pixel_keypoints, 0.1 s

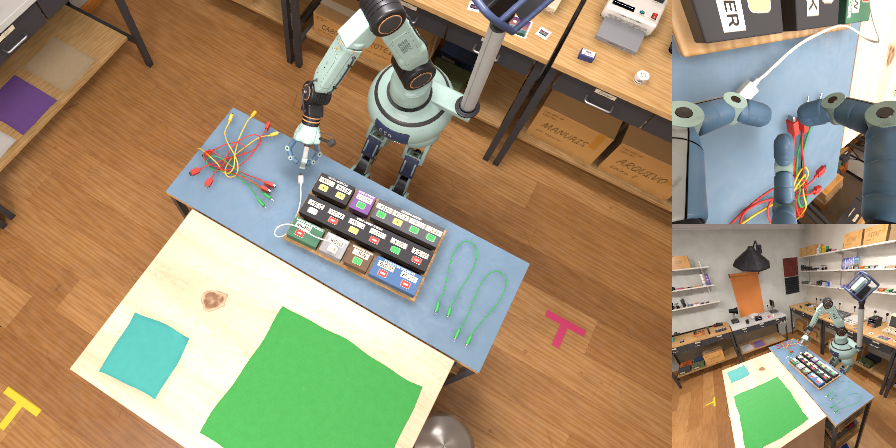R -117 -196 1739, -23 86 46, -80 10 -59, 25, tips 0 -20 132, 18 10 133, -18 10 132. Base. Camera 1626, 2 -38 -92

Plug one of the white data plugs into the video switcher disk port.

R469360516469412509460411515i500500500m500500500 B500500500
